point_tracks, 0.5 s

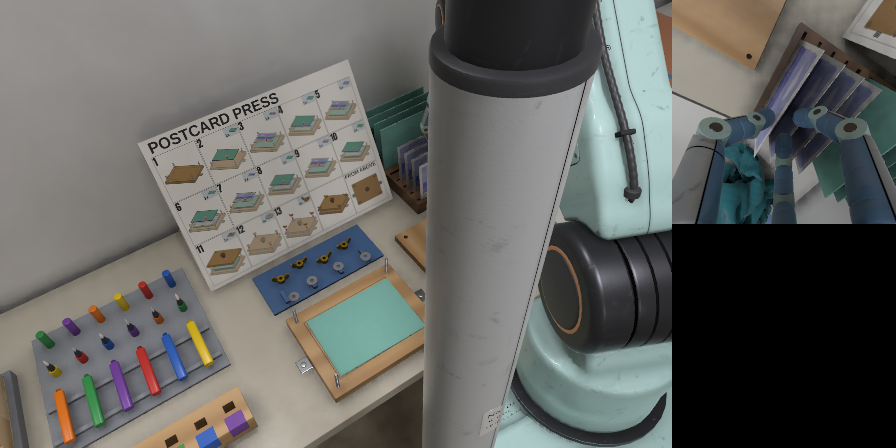R 223 -162 988, 9 66 74, -51 -61 60, 21, tips 0 -19 147, 16 9 147, -16 9 147. Base. Camera 1559, -8 -66 -75
0: (453.7, 87.9, 0.899)
1: (455.1, 146.0, 0.975)
2: (441.5, 135.3, 1.000)
3: (0.000, -0.019, 0.147)
4: (0.016, 0.009, 0.147)
5: (-0.016, 0.009, 0.147)
base: (0.000, 0.000, 0.000)

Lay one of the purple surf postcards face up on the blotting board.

0: (453.1, 94.0, 0.906)
1: (452.1, 149.1, 0.988)
2: (443.1, 141.9, 1.004)
3: (0.000, -0.014, 0.145)
4: (0.011, 0.006, 0.145)
5: (-0.010, 0.006, 0.144)
